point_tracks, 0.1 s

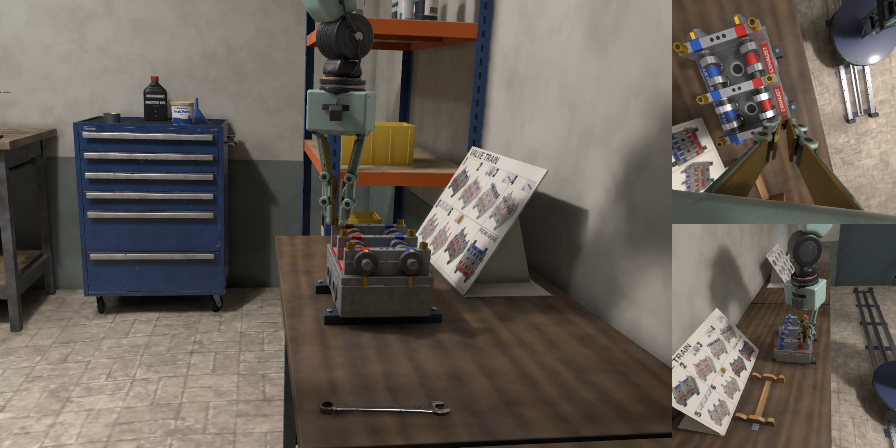R 3 -22 1229, -4 97 23, -96 -10 27, 12. Base. Camera 427, 3 -97 -23
0: (339.0, 152.3, 1.202)
1: (344.4, 212.7, 1.225)
2: (329.1, 211.2, 1.234)
base: (0.000, 0.000, 0.000)

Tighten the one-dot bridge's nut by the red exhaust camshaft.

0: (338.4, 157.4, 1.203)
1: (340.8, 217.5, 1.227)
2: (331.9, 216.2, 1.236)
